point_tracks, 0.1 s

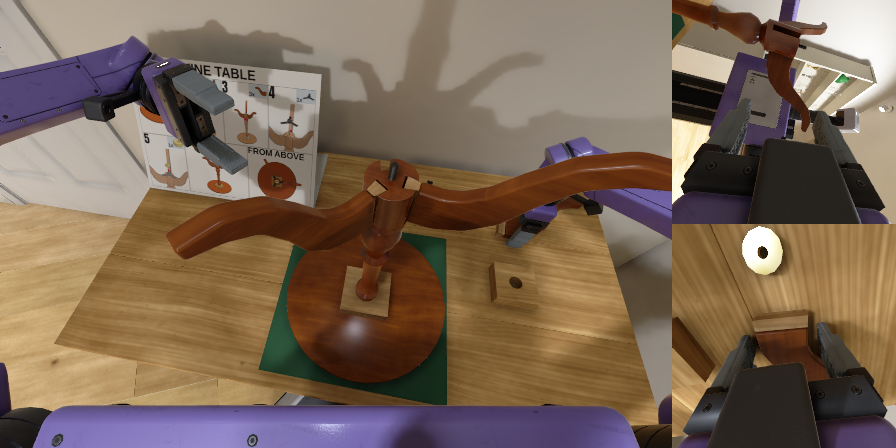R 410 6 739, 0 53 85, 26 -82 51, 80. L -135 -108 395, 75 55 -36, 5 -60 -80, 80. Base. Head 0 58. Camera 639, 0 -53 -85
0: (541.5, 193.6, 0.637)
1: (513.7, 243.9, 0.713)
2: (512.6, 208.2, 0.764)
10: (170.3, 95.6, 0.439)
11: (215.5, 98.0, 0.355)
12: (233.9, 165.1, 0.435)
base: (0.000, 0.000, 0.000)
head: (0.001, 1.011)

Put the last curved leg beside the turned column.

0: (541.4, 193.7, 0.637)
1: (513.4, 236.3, 0.723)
2: (512.8, 215.0, 0.754)
10: (170.4, 95.7, 0.439)
11: (215.5, 98.0, 0.355)
12: (233.9, 165.1, 0.435)
